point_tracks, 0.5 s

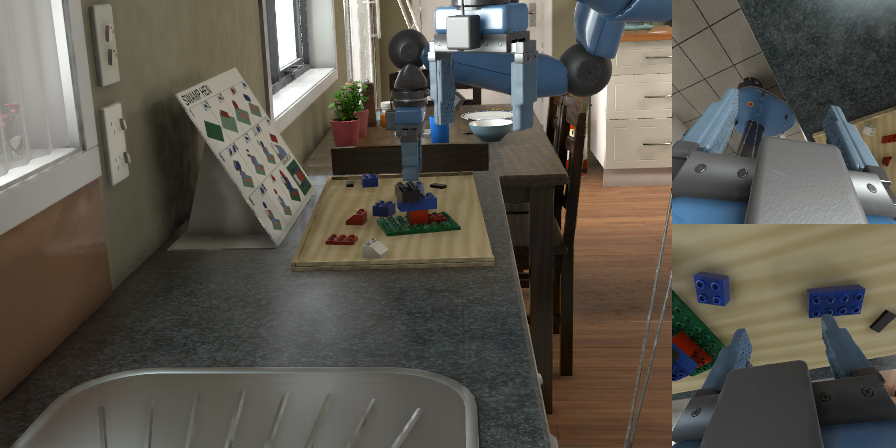R 144 -102 1776, 5 97 25, 16 -26 95, 77. L 166 -123 1069, 6 96 26, -75 -13 65, 94. Base. Camera 1342, -6 -96 -26
0: (409.4, 105.3, 1.746)
1: (409.4, 174.2, 1.730)
2: (413.4, 163.8, 1.823)
10: (479.8, 6.5, 1.038)
11: (440.2, 112.1, 1.106)
12: (525.8, 117.7, 1.032)
base: (0.000, 0.000, 0.000)

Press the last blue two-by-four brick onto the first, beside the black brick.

0: (411.0, 111.1, 1.811)
1: (408.9, 177.7, 1.797)
2: (417.2, 167.1, 1.887)
10: (479.9, 6.7, 1.038)
11: (440.3, 112.3, 1.106)
12: (525.9, 117.9, 1.032)
